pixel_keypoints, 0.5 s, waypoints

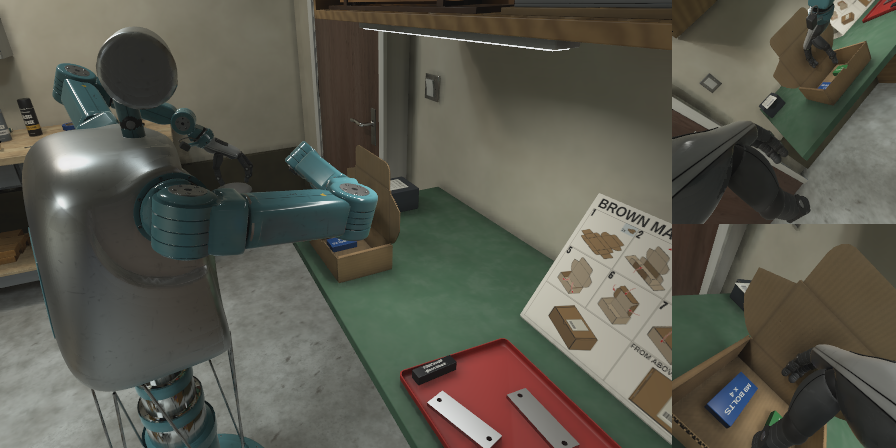R 23 -10 1204, 6 89 46, 91 -23 33, 82, tips 15 -2 124, 21 95 125, 4 95 125. L -314 -136 1379, 10 88 46, -98 17 -12, 60, tips 15 -10 124, 21 -84 125, 4 -85 125. Base. Camera 1496, -5 -89 -46

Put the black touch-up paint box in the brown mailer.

R530468365515546364547528378i500499500m500499500 L390377500384436499413430500t499500500
